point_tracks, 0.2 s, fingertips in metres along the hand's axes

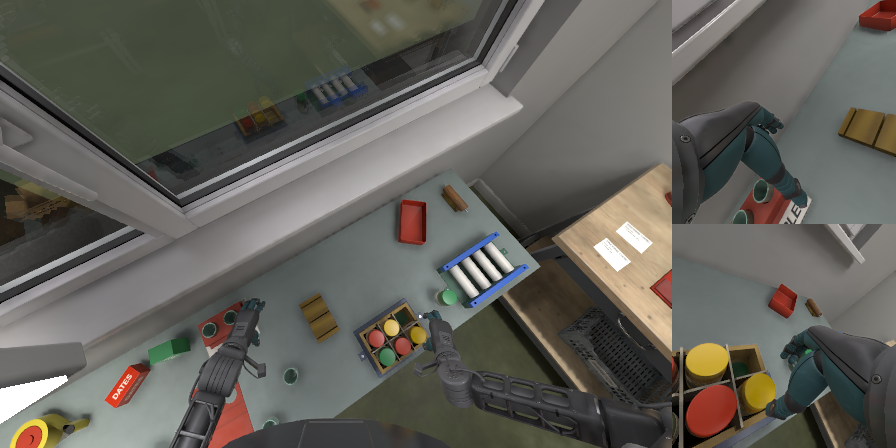R 298 350 794, 0 36 93, 24 -90 35, 72, tips 15 3 124, 24 89 125, 6 89 125, -10 41 62. L -241 310 760, 0 36 93, 0 93 -36, 96, tips 15 12 123, 21 -106 124, 4 -106 125, -13 -107 122. Base. Head 0 69. Camera 1774, 0 -36 -93
0: (440.5, 331.8, 0.682)
1: (424.2, 345.0, 0.777)
2: (427.4, 315.4, 0.810)
3 thumb: (0.015, 0.003, 0.124)
4 index: (0.024, 0.089, 0.125)
5 middle: (0.006, 0.089, 0.125)
6 ring: (-0.010, 0.041, 0.062)
10: (244.9, 322.8, 0.648)
11: (256.0, 342.4, 0.739)
12: (260.2, 302.5, 0.781)
13 thumb: (0.015, 0.012, 0.123)
14 index: (0.021, -0.106, 0.124)
15 middle: (0.004, -0.106, 0.125)
16 ring: (-0.013, -0.107, 0.122)
base: (0.000, 0.000, 0.000)
head: (-0.001, 1.201)

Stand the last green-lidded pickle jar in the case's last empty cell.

0: (453.8, 320.0, 0.687)
1: (436.0, 334.2, 0.783)
2: (438.6, 305.8, 0.815)
3 thumb: (0.015, 0.004, 0.124)
4 index: (0.024, 0.089, 0.126)
5 middle: (0.007, 0.089, 0.125)
6 ring: (-0.010, 0.041, 0.065)
10: (245.0, 322.7, 0.648)
11: (256.1, 342.4, 0.739)
12: (260.3, 302.4, 0.781)
